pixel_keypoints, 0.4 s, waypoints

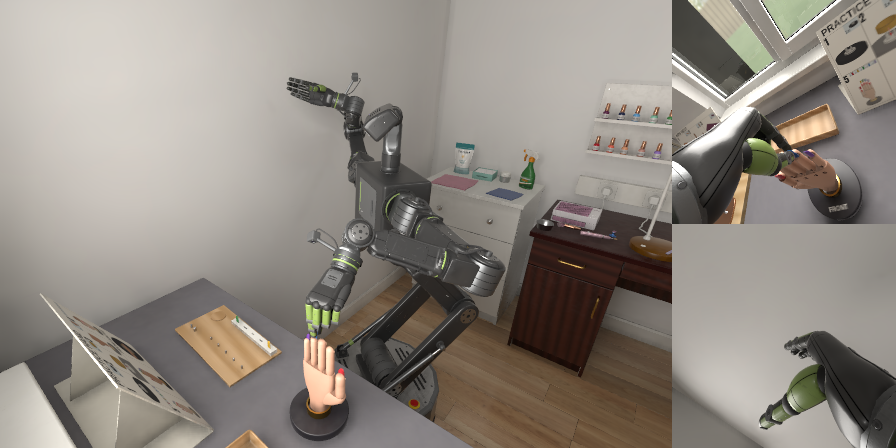R -132 -505 1373, -74 1 -67, -60 -46 66, 96, tips 15 -12 123, 21 106 124, 4 106 125, -13 107 122, -28 104 102. L -41 226 807, -14 95 27, 48 -18 86, 0, tips 15 -41 124, 17 -54 126, 7 -45 63, -11 -43 56, -22 -41 51. Base. Camera 789, 1 -91 -42

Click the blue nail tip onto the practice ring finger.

R488302499472296499455286500 L487580499482654500477659500t501491497i502509496m500501500r500500500l500500500 B500500500
